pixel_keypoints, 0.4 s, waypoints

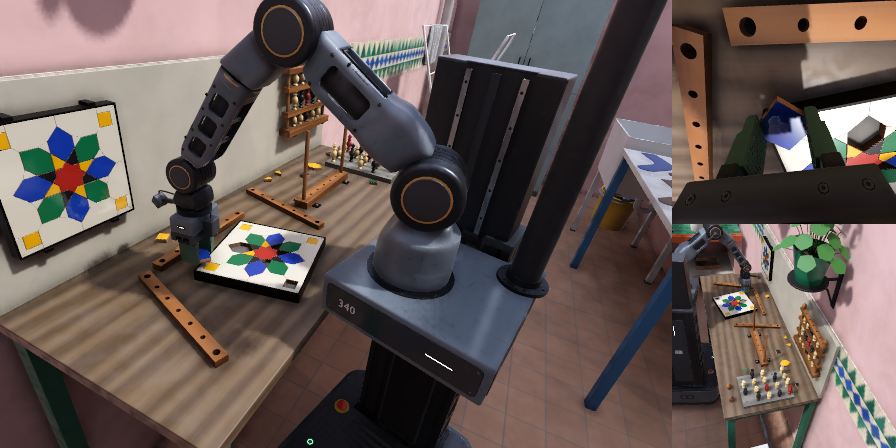R -302 60 849, -11 86 49, 28 -45 85, 42. Base. Camera 561, 10 -86 -50

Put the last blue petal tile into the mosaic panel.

R399453577396529580405513566 B500500500
